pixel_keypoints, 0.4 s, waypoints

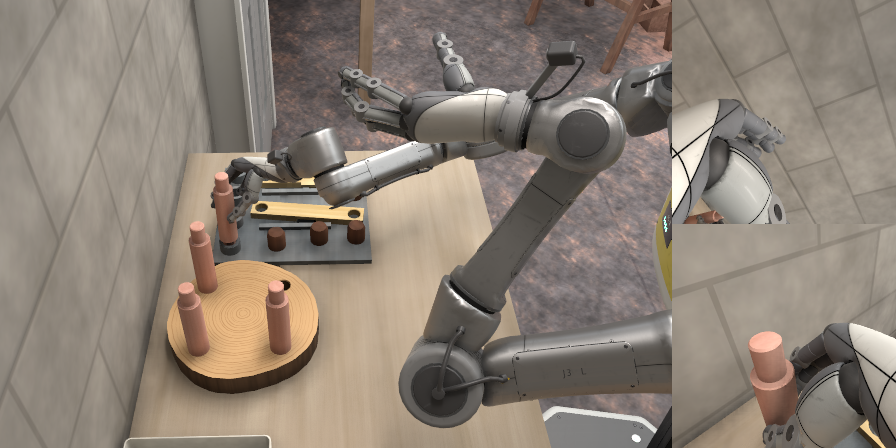R -213 -30 1344, -55 81 22, -59 -56 58, 30, tips 15 27 134, 26 71 135, 7 73 135, -11 46 61. L 70 -192 809, -44 -69 57, 88 -46 13, 104, tips 9 10 133, 25 -112 135, 6 -113 135, -11 -113 131. Camera 1024, 0 -72 -69

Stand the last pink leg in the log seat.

R422384484394469488385454482t502525492i498489497m499487495r500500500 L613347500
